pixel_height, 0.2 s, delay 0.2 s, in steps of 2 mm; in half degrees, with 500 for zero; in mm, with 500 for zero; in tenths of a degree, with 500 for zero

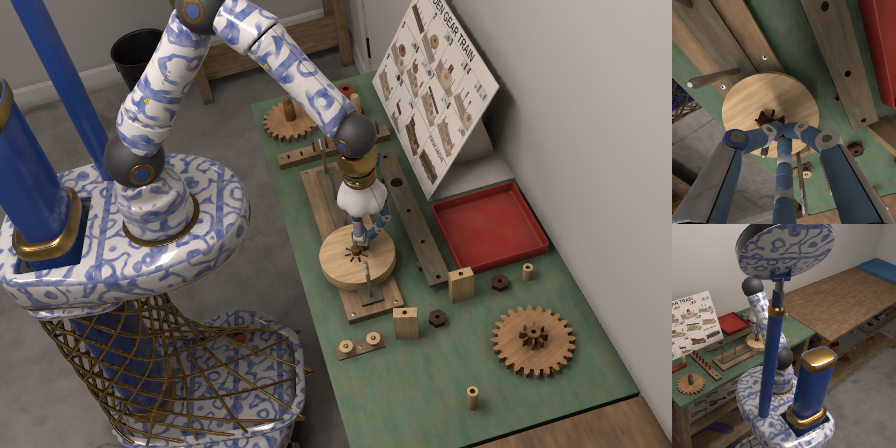R -93 1156 969, -2 100 -2, 69 0 -73, 2, tips 0 -9 147, 6 4 146, -9 6 147. Base. Camera 2092, -10 75 65, 99 13 0

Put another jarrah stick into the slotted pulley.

R366235465499500501498t500503499i499500500m502497498
